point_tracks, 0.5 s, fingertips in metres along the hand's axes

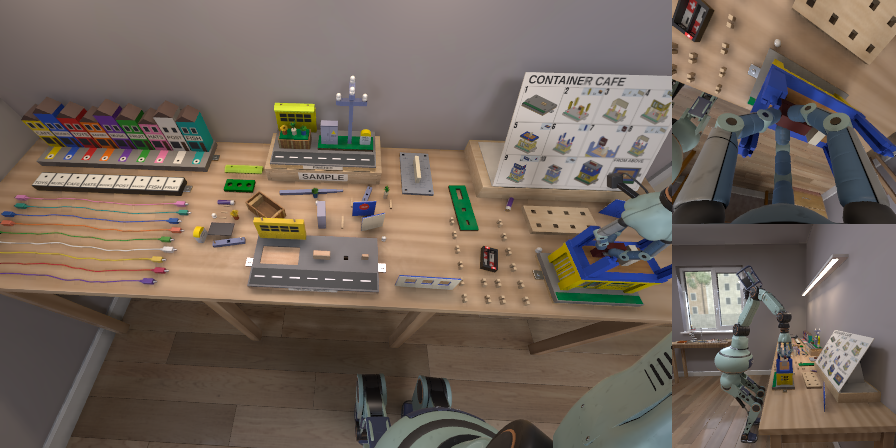R 577 44 605, 3 53 85, 100 5 -7, 12, tips 0 -12 145, 13 6 146, -14 6 146. Base. Camera 1448, 0 -54 -84
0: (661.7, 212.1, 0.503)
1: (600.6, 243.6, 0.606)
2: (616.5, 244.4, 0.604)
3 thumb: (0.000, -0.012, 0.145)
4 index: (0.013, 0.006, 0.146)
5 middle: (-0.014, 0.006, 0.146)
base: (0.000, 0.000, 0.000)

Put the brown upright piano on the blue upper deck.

0: (657.1, 214.7, 0.510)
1: (600.4, 245.6, 0.613)
2: (610.3, 246.0, 0.611)
3 thumb: (0.000, -0.009, 0.144)
4 index: (-0.002, 0.002, 0.139)
5 middle: (0.001, 0.002, 0.139)
